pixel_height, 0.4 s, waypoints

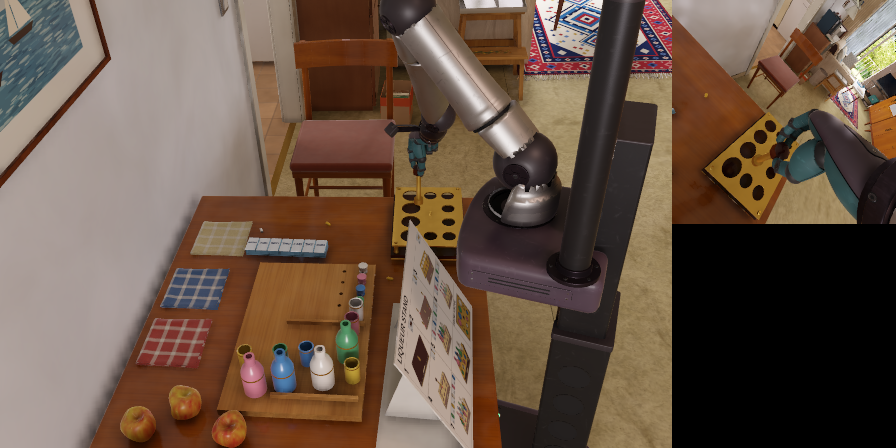R 146 948 1455, 0 100 0, -15 0 99, 23, tips 15 28 124, 24 66 125, 7 66 125, -10 43 56, -22 41 51. Base. Camera 1200, -4 61 79, 100 7 0

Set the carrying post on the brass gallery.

R430170198500508500485t501514496i499492498m500494498r500499500l500500500 B500500500
